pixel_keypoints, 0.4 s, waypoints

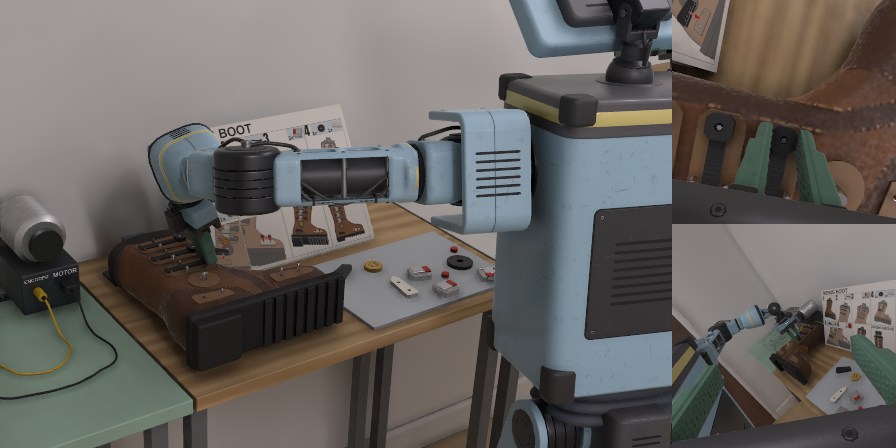R 554 -327 1939, -99 8 -12, -13 -8 99, 110. L -233 55 1875, 19 81 56, 58 36 -73, 21. Base. Camera 978, 5 -91 -42

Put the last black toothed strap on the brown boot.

R852231500 L352455499378546495363529501 B500500500
